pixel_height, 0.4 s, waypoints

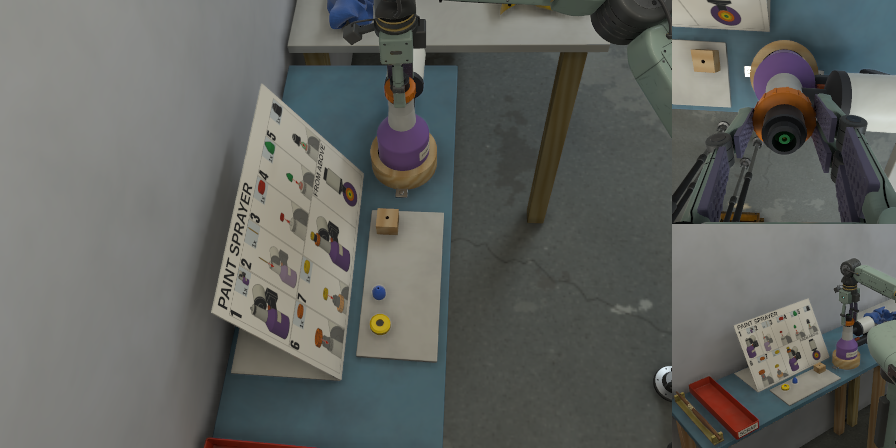R 0 910 830, 0 100 0, 7 0 100, 53. Base. Camera 1143, -11 85 52, 99 12 0

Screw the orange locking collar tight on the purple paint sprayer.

R399086228501605500491 B500500500
